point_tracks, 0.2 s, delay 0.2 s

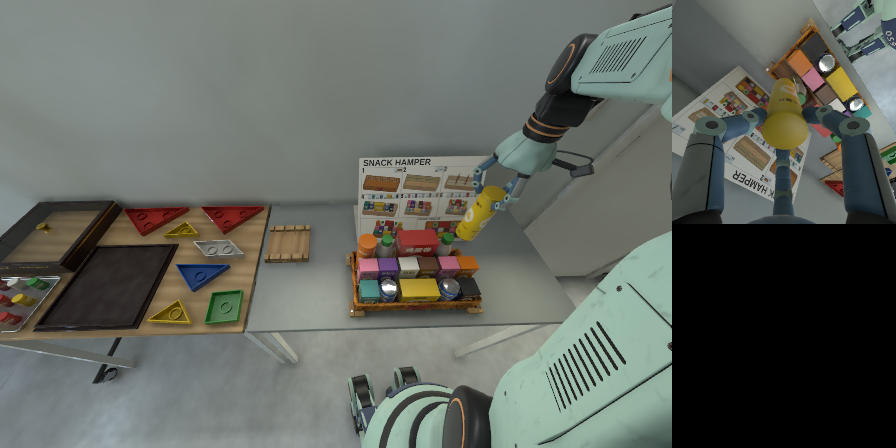R 365 -68 519, 0 62 78, -95 24 -19, 44, tips 0 -30 146, 27 16 146, -26 13 146. Base. Camera 1490, 0 -63 -78
0: (527.7, 147.9, 0.425)
1: (504.0, 190.8, 0.525)
2: (481.2, 196.8, 0.512)
3: (0.000, -0.030, 0.146)
4: (0.027, 0.016, 0.146)
5: (-0.026, 0.013, 0.146)
base: (0.000, 0.000, 0.000)

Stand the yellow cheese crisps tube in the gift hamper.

0: (509.9, 184.5, 0.488)
1: (489.6, 217.3, 0.586)
2: (473.5, 221.5, 0.578)
3: (0.000, -0.018, 0.142)
4: (0.011, 0.005, 0.139)
5: (-0.010, 0.007, 0.140)
